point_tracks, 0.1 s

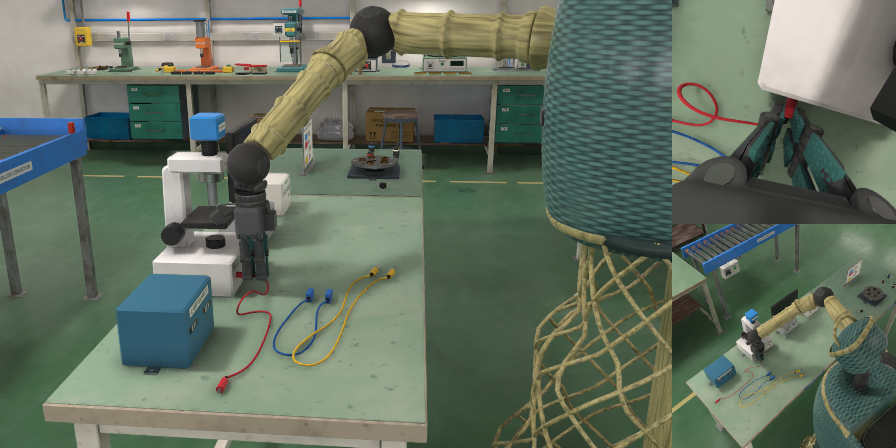R -170 98 1488, 3 95 31, 11 -31 94, 11. Base. Camera 598, -1 -95 -31
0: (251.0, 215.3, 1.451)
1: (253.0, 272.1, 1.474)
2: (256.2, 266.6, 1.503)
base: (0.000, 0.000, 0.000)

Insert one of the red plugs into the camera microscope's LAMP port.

0: (250.9, 214.4, 1.451)
1: (251.5, 273.5, 1.462)
2: (257.4, 263.7, 1.515)
